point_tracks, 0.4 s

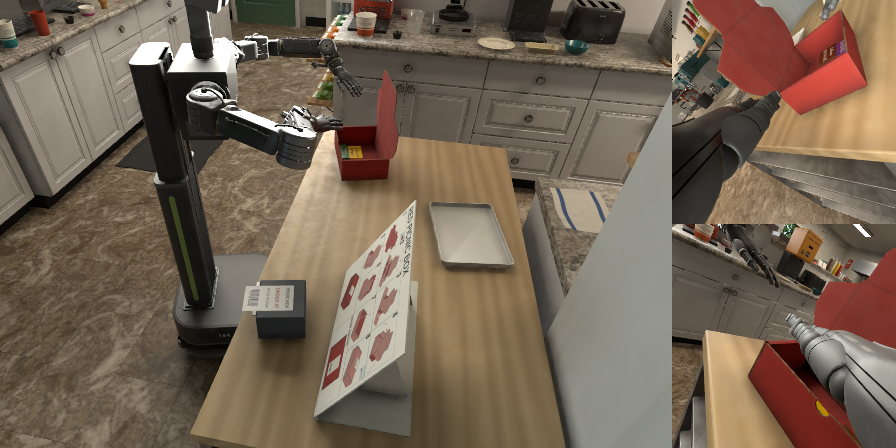R -58 -313 1615, 1 45 89, 74 -61 30, 25, tips 47 87 62, 22 121 81, 4 129 85, -15 122 82, -34 104 71. L 31 -520 1854, 10 86 49, -58 -35 73, 24, tips 46 -87 62, 22 -120 81, 4 -129 86, -15 -121 82, -33 -104 71. Base. Camera 1757, 3 -77 -63
0: (317.1, 112.5, 1.508)
1: (313.9, 138.5, 1.609)
2: (323.3, 131.6, 1.622)
3: (0.047, 0.087, 0.062)
4: (0.022, 0.121, 0.081)
5: (0.004, 0.129, 0.085)
6: (-0.015, 0.122, 0.082)
7: (-0.034, 0.104, 0.071)
10: (339.9, 65.2, 1.794)
11: (339.4, 94.9, 1.870)
12: (345.8, 96.5, 1.837)
13: (0.046, -0.087, 0.062)
14: (0.022, -0.120, 0.081)
15: (0.004, -0.129, 0.086)
16: (-0.015, -0.121, 0.082)
17: (-0.033, -0.104, 0.071)
base: (0.000, 0.000, 0.000)

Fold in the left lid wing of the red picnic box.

0: (321.3, 128.4, 1.551)
1: (318.5, 152.7, 1.651)
2: (327.8, 146.1, 1.664)
3: (0.047, 0.088, 0.062)
4: (0.022, 0.122, 0.080)
10: (360.7, 68.6, 1.769)
11: (359.2, 98.5, 1.844)
12: (366.0, 100.3, 1.811)
